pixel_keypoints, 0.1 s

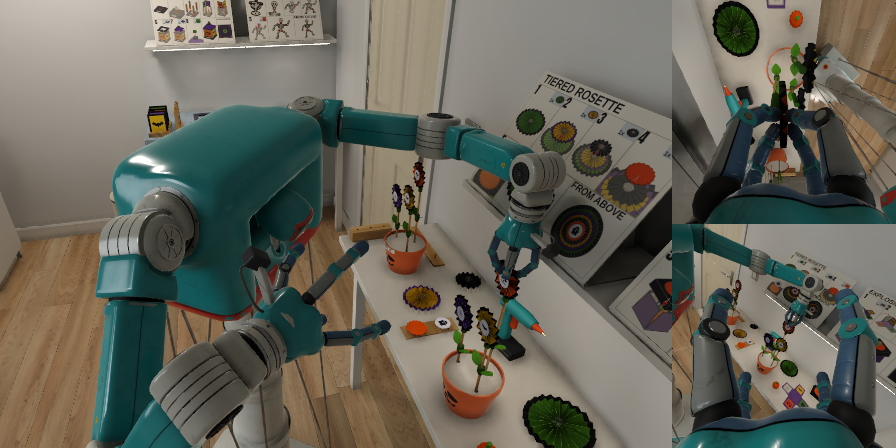R 3 80 589, 60 -35 72, 72 62 -30, 126, tips 0 -73 123, 72 0 123, 0 72 123, -72 0 123. L 339 92 926, -4 85 52, -51 43 -75, 12, tips 0 12 122, 13 0 122, 0 -13 123, -12 0 123. Base. Camera 953, 1 -85 -52

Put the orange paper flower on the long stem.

R435669500 L685492505669574510672566500t500494497i492500496m498510496r511500494 B500500500
